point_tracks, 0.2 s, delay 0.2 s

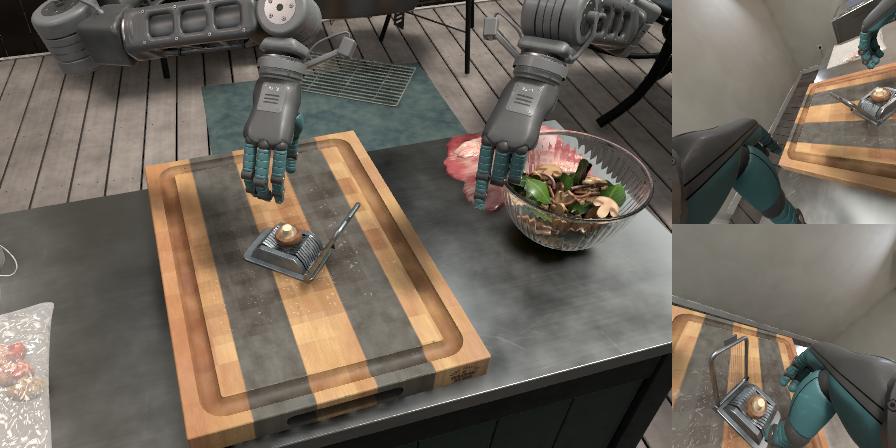R -75 -64 907, 0 75 66, -26 63 -73, 53, tips 15 13 125, 21 81 126, 4 81 126, -12 82 122. L 210 -58 854, 0 75 66, 48 -57 66, 66, tips 15 9 124, 16 -102 125, 6 -44 74, -10 -40 66. Base. Camera 723, 0 -75 -66
0: (277.3, 103.6, 0.828)
1: (290.1, 163.2, 0.934)
2: (273.6, 193.6, 0.880)
3: (0.015, 0.013, 0.125)
4: (0.021, 0.081, 0.126)
5: (0.004, 0.081, 0.126)
6: (-0.012, 0.082, 0.122)
10: (509.2, 100.6, 0.775)
11: (502.9, 163.2, 0.883)
12: (482.0, 197.6, 0.826)
13: (0.015, 0.009, 0.124)
14: (0.016, -0.102, 0.125)
15: (0.006, -0.044, 0.074)
16: (-0.010, -0.040, 0.066)
base: (0.000, 0.000, 0.000)

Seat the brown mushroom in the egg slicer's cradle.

0: (263.0, 46.6, 0.825)
1: (277.4, 112.6, 0.931)
2: (259.9, 140.2, 0.877)
5: (0.004, 0.080, 0.126)
10: (508.9, 100.3, 0.775)
11: (502.5, 163.0, 0.883)
12: (481.7, 197.2, 0.826)
13: (0.015, 0.008, 0.124)
